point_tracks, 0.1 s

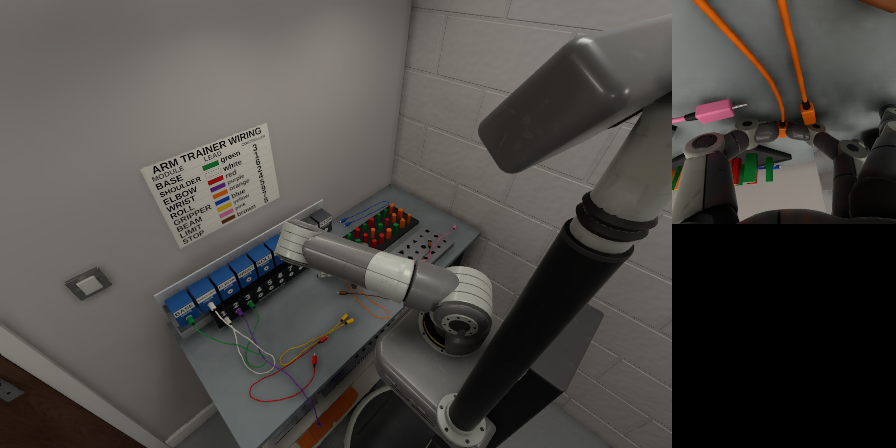R 48 198 1390, -11 31 94, -99 0 -12, 7, tips 0 -18 155, 30 122 159, 0 12 159, -30 108 170. Base. Camera 1084, -2 -74 -67
0: (350.2, 262.6, 1.276)
1: (348.9, 267.8, 1.391)
2: (342.9, 267.9, 1.388)
3: (0.000, -0.018, 0.155)
4: (0.030, 0.122, 0.159)
5: (0.000, 0.012, 0.159)
6: (-0.030, 0.108, 0.170)
base: (0.000, 0.000, 0.000)

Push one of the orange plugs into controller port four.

0: (349.8, 263.0, 1.278)
1: (348.0, 268.1, 1.392)
2: (343.5, 268.2, 1.390)
3: (0.000, -0.004, 0.148)
4: (0.030, 0.114, 0.165)
5: (0.000, -0.013, 0.142)
6: (-0.030, 0.106, 0.171)
